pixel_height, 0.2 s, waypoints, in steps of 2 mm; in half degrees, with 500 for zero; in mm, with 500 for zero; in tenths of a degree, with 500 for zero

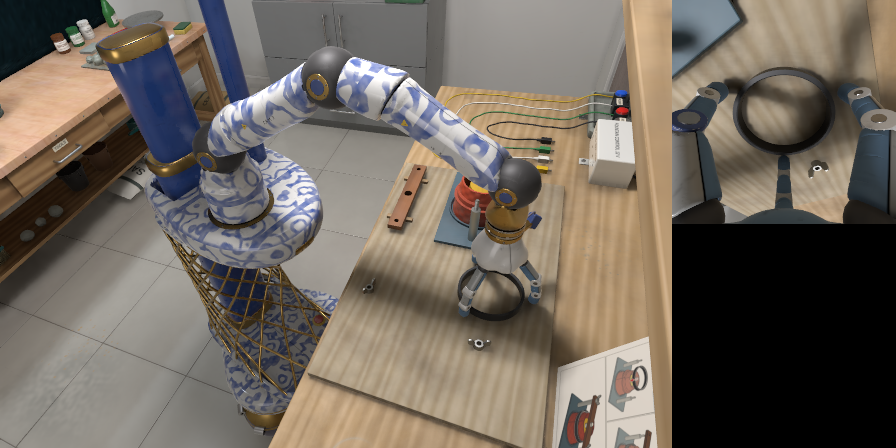R 212 689 498, 0 100 0, 13 0 -99, 132, tips 0 -75 147, 63 37 147, -64 37 147. Base. Camera 1572, -8 70 71, 99 12 0

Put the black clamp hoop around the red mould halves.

R490288439499501500482t500513499i494497499m506497499 B500500500
